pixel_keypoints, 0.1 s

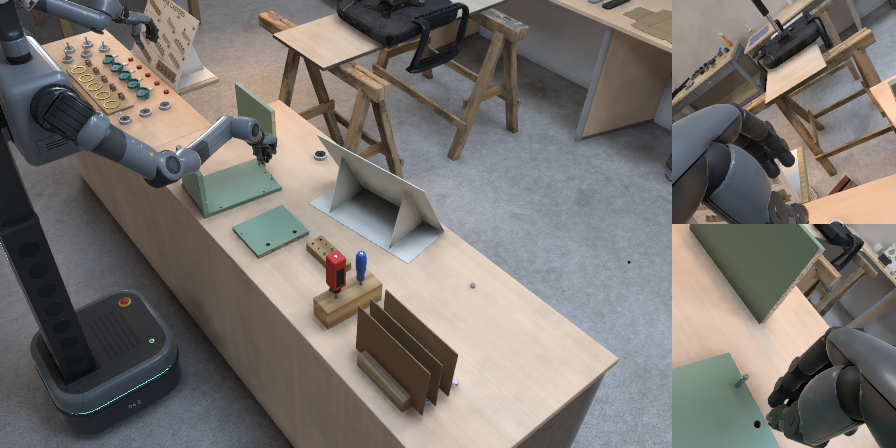R -252 -225 2316, -1 74 67, 48 -58 66, 0, tips 17 40 123, 24 54 125, 6 53 124, -14 43 56. L -675 -652 2391, 6 68 73, -60 61 -51, 36, tips 17 -21 124, 26 -73 125, 6 -73 124, -15 -74 121. Base. Camera 1466, 1 -74 -67

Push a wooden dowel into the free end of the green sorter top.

R425361501425406501429402501t501506498i500496499m500498499r500500500 L303182500306233500318222500 B500500500
